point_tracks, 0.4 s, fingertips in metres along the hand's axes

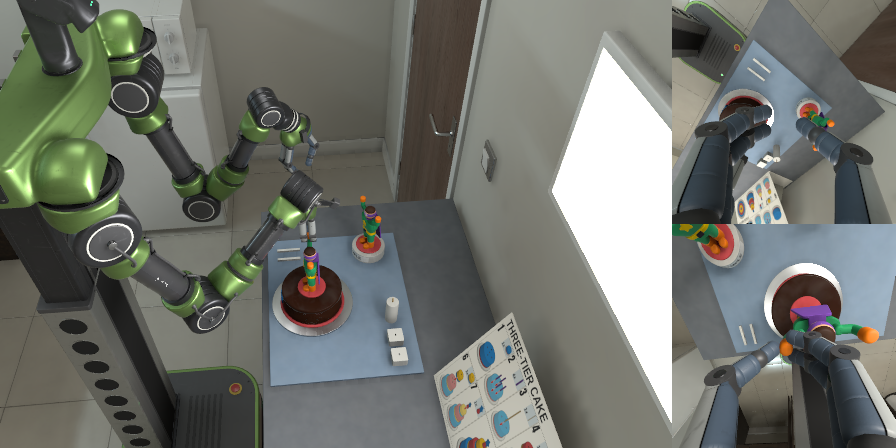R -71 23 1527, 4 67 75, 4 74 -67, 6, tips 0 -13 145, 12 11 146, -12 11 147. L -92 -160 1580, 10 69 72, 77 -51 38, 26, tips 0 22 146, 12 -21 147, -12 -21 147. Base. Camera 1370, 0 -69 -72
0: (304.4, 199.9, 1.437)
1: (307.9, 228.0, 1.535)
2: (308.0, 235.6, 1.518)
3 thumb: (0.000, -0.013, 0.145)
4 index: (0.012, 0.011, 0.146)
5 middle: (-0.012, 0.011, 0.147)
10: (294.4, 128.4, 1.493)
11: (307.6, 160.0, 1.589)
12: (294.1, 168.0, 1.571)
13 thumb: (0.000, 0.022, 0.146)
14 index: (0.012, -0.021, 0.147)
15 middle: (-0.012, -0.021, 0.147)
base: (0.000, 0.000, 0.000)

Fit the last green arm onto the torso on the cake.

0: (304.1, 202.2, 1.443)
1: (307.7, 230.9, 1.539)
2: (307.7, 236.7, 1.525)
3 thumb: (0.000, -0.010, 0.144)
4 index: (0.012, 0.009, 0.146)
5 middle: (-0.012, 0.008, 0.146)
10: (294.4, 128.4, 1.493)
11: (307.6, 160.0, 1.589)
12: (294.2, 167.9, 1.571)
